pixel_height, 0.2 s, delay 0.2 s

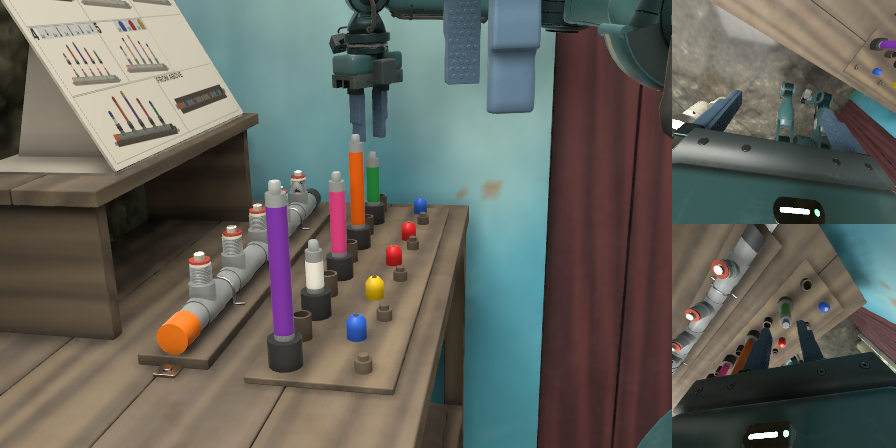R 44 208 1167, 0 100 0, 71 0 70, 35. L 77 43 407, 0 100 0, -2 0 100, 110. Base. Camera 365, -1 29 96, 100 4 0

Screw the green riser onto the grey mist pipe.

R371139144500499499500 L482072321 B500500500
